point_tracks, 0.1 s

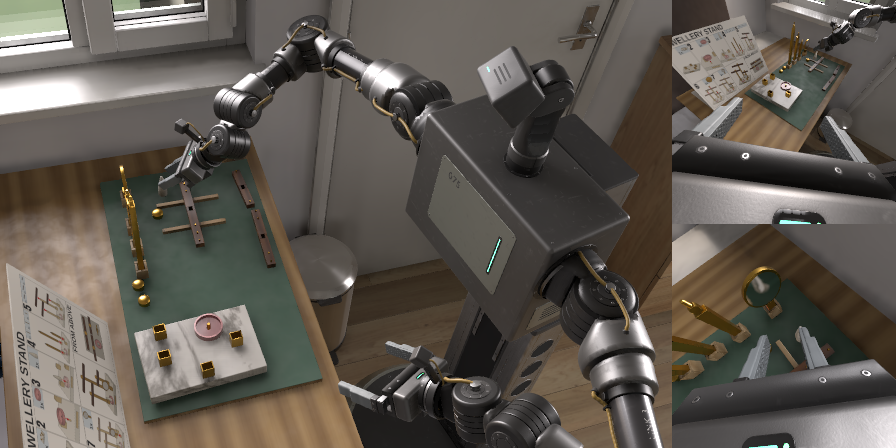R -393 -111 1887, -76 33 56, 16 -74 65, 41. L 56 235 1315, -73 -17 66, 66 -43 61, 110. Base. Camera 1503, 9 -64 -76
0: (201.1, 156.3, 1.819)
1: (163.0, 185.0, 1.867)
2: (170.8, 166.5, 1.907)
10: (428.6, 390.1, 1.236)
11: (393.6, 346.4, 1.355)
12: (343.1, 389.9, 1.275)
base: (0.000, 0.000, 0.000)

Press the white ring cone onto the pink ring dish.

0: (199.0, 153.8, 1.838)
1: (161.1, 180.7, 1.888)
2: (169.9, 162.6, 1.928)
10: (428.5, 390.2, 1.236)
11: (393.6, 346.5, 1.355)
12: (343.1, 390.0, 1.275)
